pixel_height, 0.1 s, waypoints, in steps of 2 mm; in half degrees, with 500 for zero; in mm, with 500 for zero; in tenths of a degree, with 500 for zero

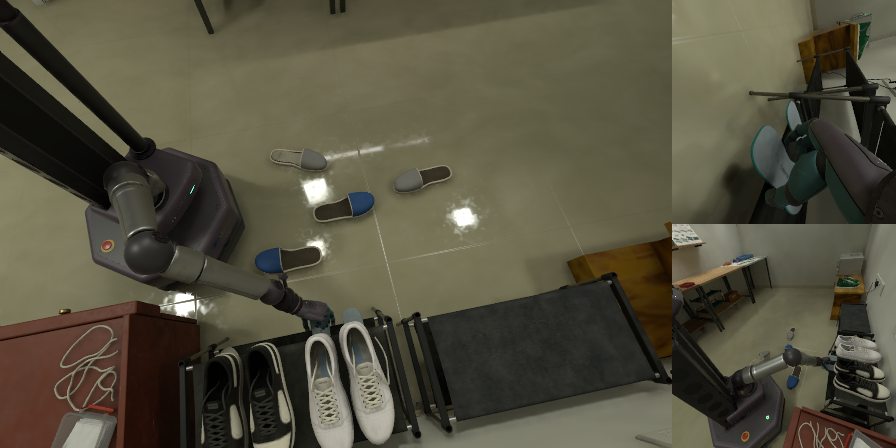R -91 1129 73, 12 81 -57, 98 -1 20, 50, tips 13 2 125, 14 91 126, 6 44 70, -10 40 63, -21 39 57. Base. Camera 1308, -3 93 36, 100 3 0

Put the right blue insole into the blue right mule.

R319320087501500500498t502501500i501498501m500500499r500500498l500501499 B500500500
